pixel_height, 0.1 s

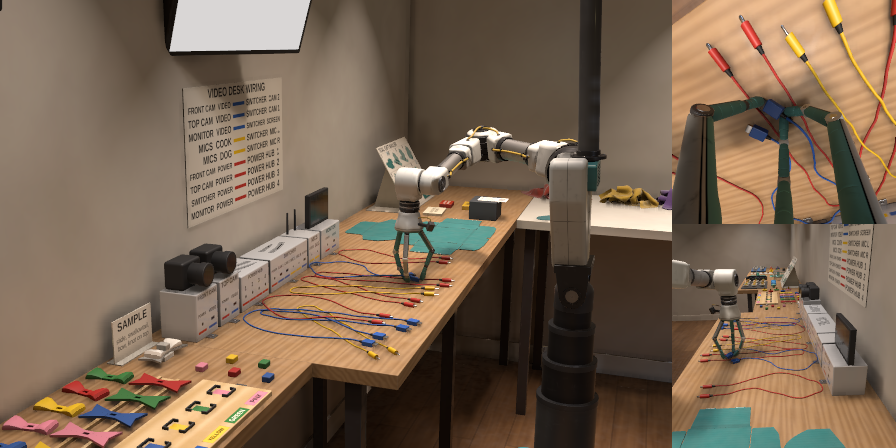R 216 703 2367, 1 100 0, -97 1 -24, 24, tips 0 -41 199, 6 3 200, -6 3 200. Base. Camera 717, 0 22 98, 100 0 0

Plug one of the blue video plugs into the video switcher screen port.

R407277014503500487498t500504500i500500500m500500500 B500500500
